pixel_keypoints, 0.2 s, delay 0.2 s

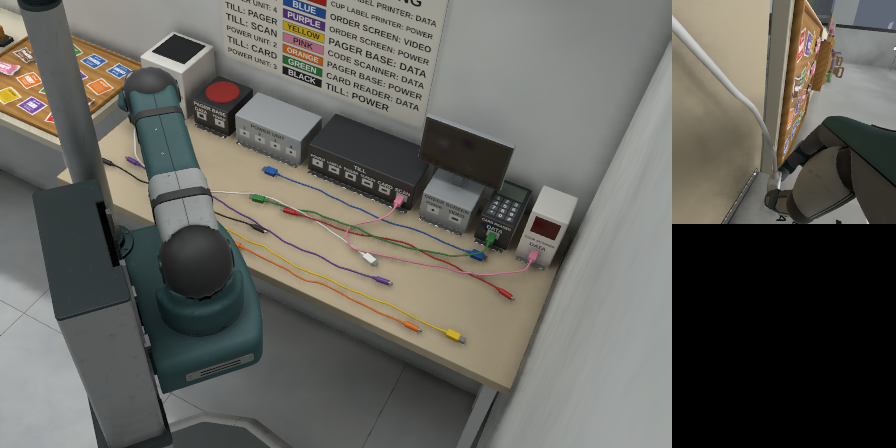R -483 -310 1788, 27 -17 95, -92 -35 20, 4, tips 13 34 124, 16 61 125, 7 45 63. Base. Camera 2039, 6 -67 -74

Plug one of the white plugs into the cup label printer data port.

R289318503316320504311317502t503512497i502488496m500499501 B500500500
